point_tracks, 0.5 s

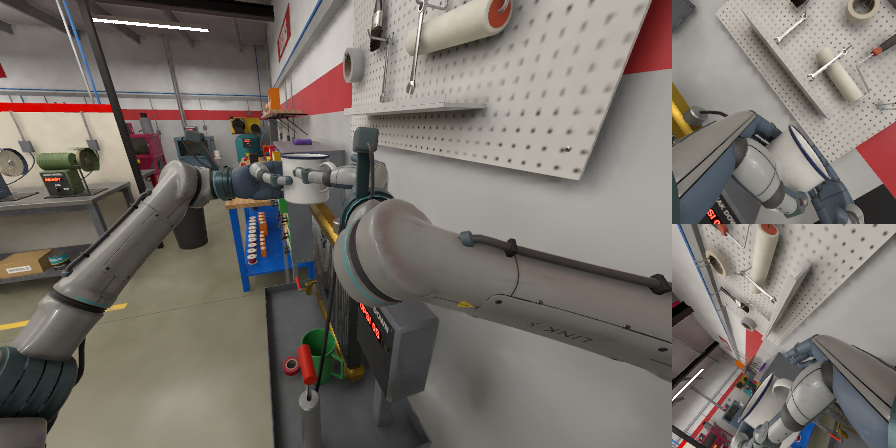R -7 -91 383, -67 -37 64, 74 -31 60, 93, tips 16 -10 122, 21 103 119, 4 105 123, -13 105 120, -28 102 98. L -61 -90 438, 87 16 -47, -50 32 -80, 75, tips 13 -1 122, 21 -92 122, 4 -91 123, -13 -91 119, -28 -95 101. Head 11 23. Camera 821, 0 -92 -39
0: (393.1, 186.7, 0.306)
1: (301.5, 172.5, 0.349)
2: (355.1, 160.7, 0.417)
3: (0.016, -0.010, 0.122)
4: (0.021, 0.103, 0.119)
5: (0.004, 0.105, 0.123)
6: (-0.013, 0.105, 0.120)
7: (-0.028, 0.102, 0.098)
10: (254.8, 170.2, 0.495)
11: (284.1, 178.2, 0.400)
12: (316.1, 169.8, 0.476)
13: (0.013, -0.001, 0.122)
14: (0.021, -0.092, 0.122)
15: (0.004, -0.091, 0.123)
16: (-0.013, -0.091, 0.119)
17: (-0.028, -0.095, 0.101)
head: (0.192, 0.399)

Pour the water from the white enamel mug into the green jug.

0: (392.7, 186.5, 0.305)
1: (301.0, 172.3, 0.348)
2: (354.7, 160.6, 0.416)
3: (0.015, -0.011, 0.122)
4: (0.022, 0.103, 0.119)
6: (-0.012, 0.106, 0.120)
7: (-0.028, 0.101, 0.099)
10: (231.4, 208.7, 0.532)
11: (267.1, 220.4, 0.459)
12: (288.3, 207.6, 0.529)
13: (0.017, -0.039, 0.117)
14: (0.021, -0.076, 0.124)
15: (0.005, -0.078, 0.122)
16: (-0.012, -0.087, 0.119)
17: (-0.029, -0.097, 0.101)
head: (0.191, 0.398)
